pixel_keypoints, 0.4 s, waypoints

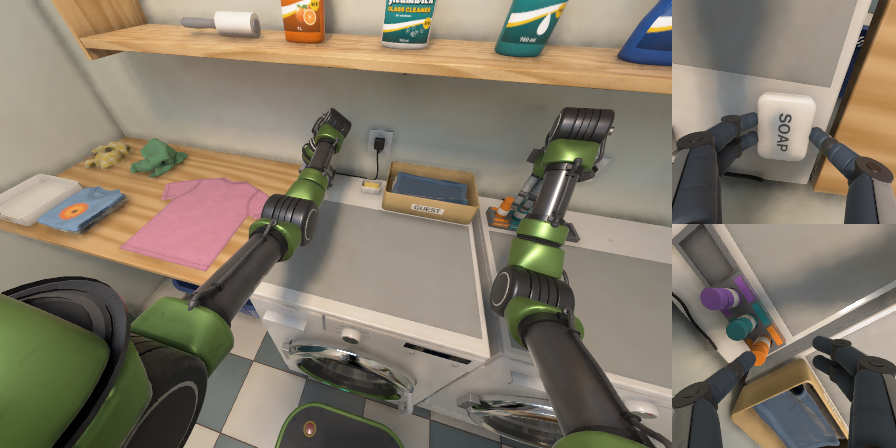R 519 -71 675, 0 69 73, -66 55 -52, 62, tips 0 -40 145, 12 39 146, -12 39 146. L -64 -152 895, 4 64 77, -98 -14 17, 53, tips 0 35 145, 12 -35 147, -12 -35 147. Base. Camera 583, 0 -69 -73

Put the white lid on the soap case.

R713404500689449503682473497t500500500i500500500m500500500 L491387480488427488500435471t500488498i500510499m500510499 B500500500
